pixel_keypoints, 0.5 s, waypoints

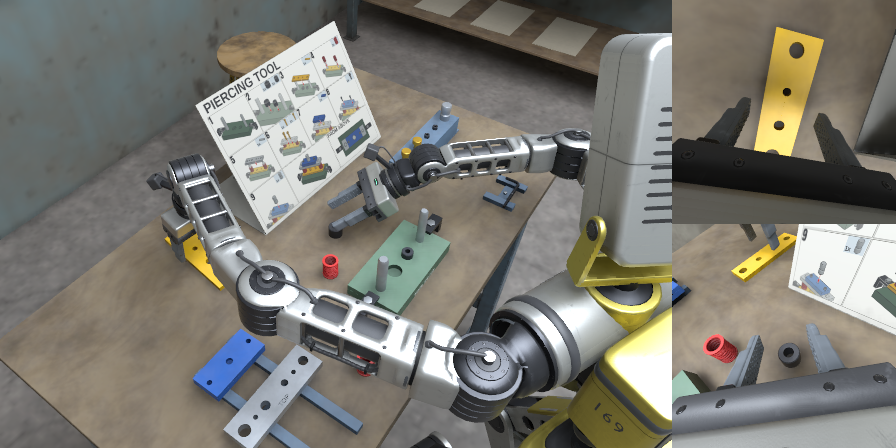R 2 -21 1138, -84 46 29, -16 -72 67, 53. L -273 38 1103, -12 58 81, 69 -53 49, 76. Base. Camera 879, 0 -68 -73

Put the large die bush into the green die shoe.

R549458521503515523497484516 L358473500382508500343547500 B500500500
